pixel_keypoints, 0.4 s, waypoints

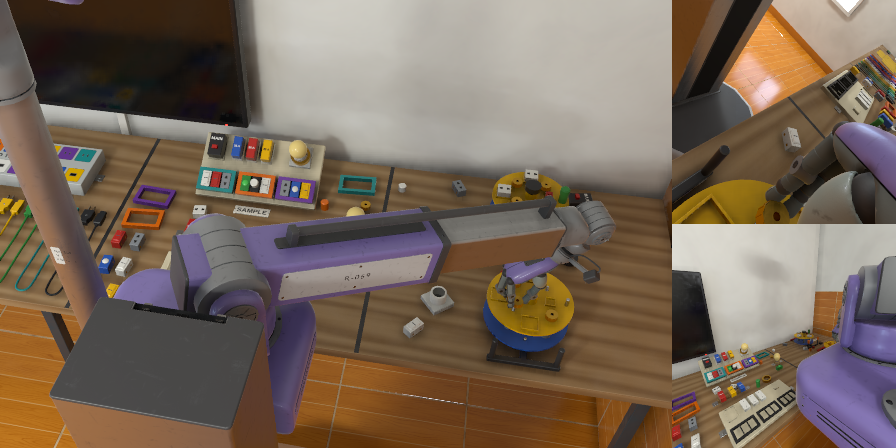R 369 153 1508, 0 69 72, -100 5 -5, 17, tips 15 29 122, 23 62 123, 6 60 123, -8 28 64, -17 31 57. Base. Camera 1312, 0 -69 -72

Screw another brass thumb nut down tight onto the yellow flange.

R687558507681614506671615507t501513496i499494499m500495498r500500498l501500501 B500500500
